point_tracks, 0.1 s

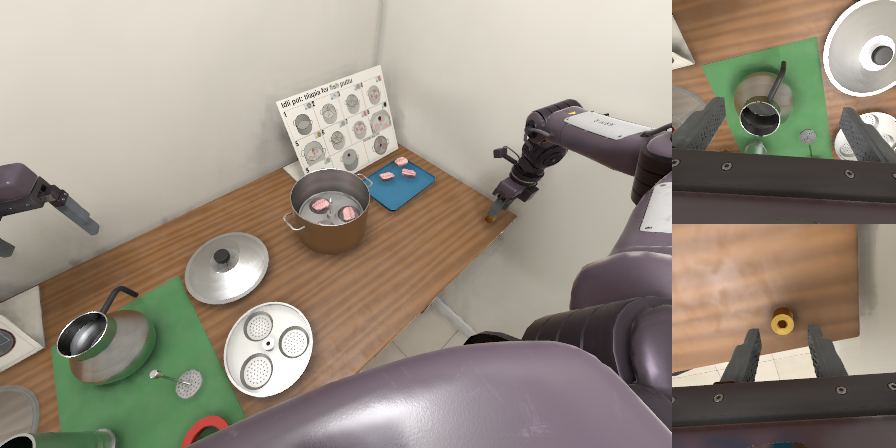R 481 -44 755, 0 62 79, 85 -41 32, 44. L -466 21 413, 0 61 79, 93 -28 22, 110. Base. Camera 620, 0 -62 -79
0: (521.0, 177.5, 0.661)
1: (490.4, 212.5, 0.745)
2: (504.5, 204.1, 0.766)
10: (-38.8, 180.8, 0.318)
11: (92.8, 224.7, 0.427)
12: (-2.2, 248.3, 0.399)
base: (0.000, 0.000, 0.000)

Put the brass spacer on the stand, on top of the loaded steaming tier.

0: (520.2, 177.2, 0.660)
1: (489.8, 212.3, 0.744)
2: (503.9, 203.8, 0.765)
10: (-39.2, 181.0, 0.318)
11: (92.6, 224.8, 0.427)
12: (-2.5, 248.5, 0.398)
